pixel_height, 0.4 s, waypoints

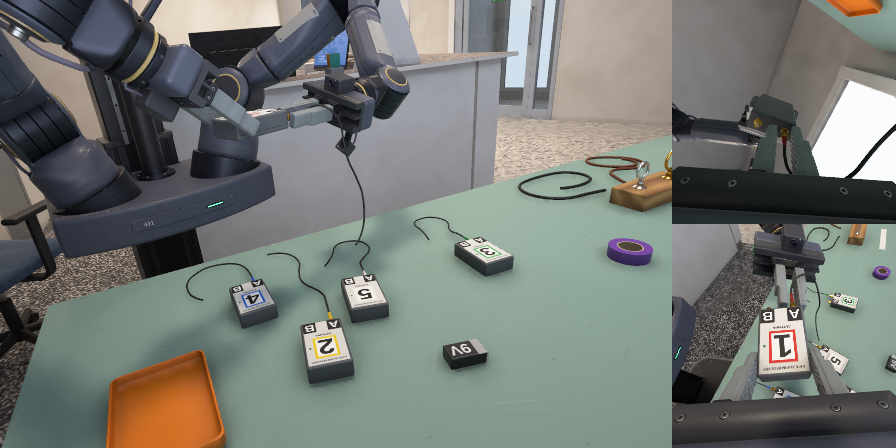R -140 84 540, 49 66 56, 75 0 -66, 54. L -70 90 596, -67 0 -75, 72 28 -64, 14. Camera 362, -4 40 92, 100 9 0

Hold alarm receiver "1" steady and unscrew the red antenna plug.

R232122279500500500490 L291115272479500476486
